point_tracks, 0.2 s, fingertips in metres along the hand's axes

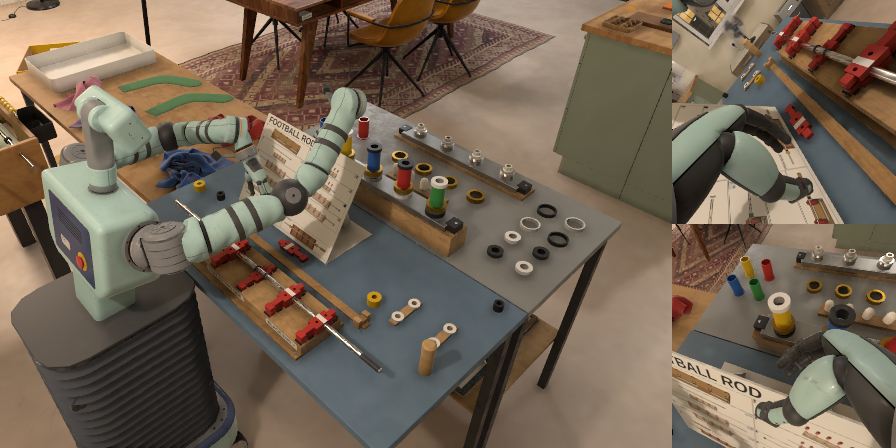R -35 -251 1586, -71 38 59, 64 -1 77, 42, tips 12 12 104, 18 67 105, 3 67 105. L -228 -82 1632, 0 76 65, -69 -46 55, 43, tips 13 -12 104, 18 -67 105, 3 -67 105. Base. Camera 1089, 0 -77 -64
0: (353.5, 114.6, 1.515)
1: (315.5, 134.1, 1.562)
2: (329.8, 136.5, 1.610)
3 thumb: (0.012, 0.012, 0.104)
4 index: (0.018, 0.067, 0.105)
5 middle: (0.003, 0.067, 0.105)
10: (253.5, 161.0, 1.555)
11: (251.1, 190.5, 1.650)
12: (264.2, 199.8, 1.615)
13 thumb: (0.013, -0.012, 0.104)
14 index: (0.018, -0.067, 0.105)
15 middle: (0.003, -0.067, 0.105)
base: (0.000, 0.000, 0.000)

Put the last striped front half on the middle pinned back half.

0: (348.6, 118.4, 1.528)
1: (312.4, 137.8, 1.579)
2: (324.1, 139.7, 1.619)
3 thumb: (0.012, 0.018, 0.104)
4 index: (0.018, 0.062, 0.105)
5 middle: (0.003, 0.062, 0.105)
10: (253.5, 161.0, 1.555)
11: (251.0, 190.5, 1.650)
12: (264.2, 199.8, 1.615)
13 thumb: (0.013, -0.011, 0.104)
14 index: (0.018, -0.066, 0.105)
15 middle: (0.003, -0.066, 0.105)
